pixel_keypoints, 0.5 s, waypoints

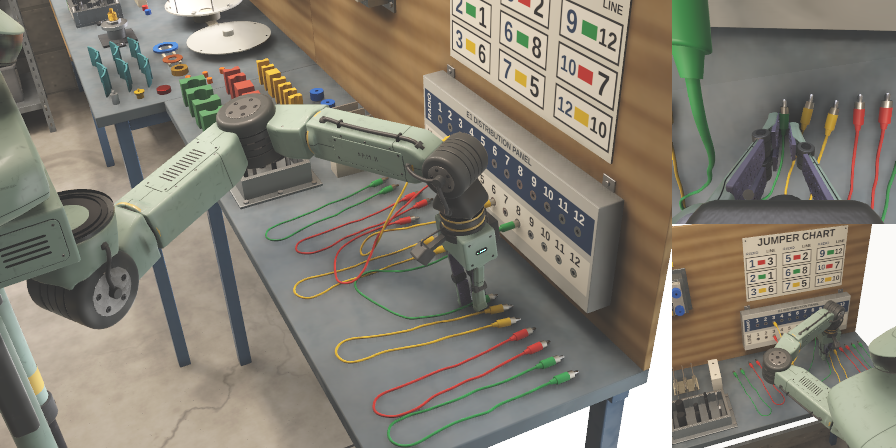R 213 110 1244, 21 77 60, 39 49 -78, 11. Base. Camera 829, -9 -82 -56

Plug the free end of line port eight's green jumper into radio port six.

R620394445627490445633500451 B500500500
